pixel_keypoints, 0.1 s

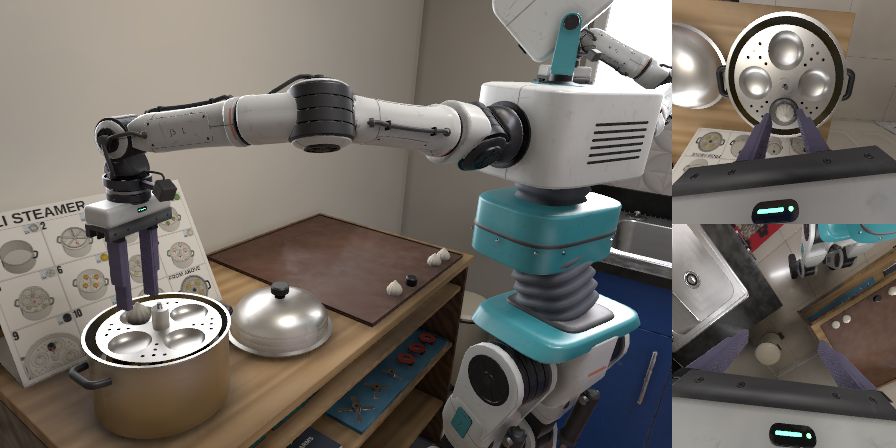R 601 -263 1323, -5 94 33, -98 2 -21, 128. L -325 116 786, -6 94 33, -40 28 -87, 46. Base. Camera 558, 5 -94 -33

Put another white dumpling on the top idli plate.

R724290500 L313476511302590511331569510 B500500500
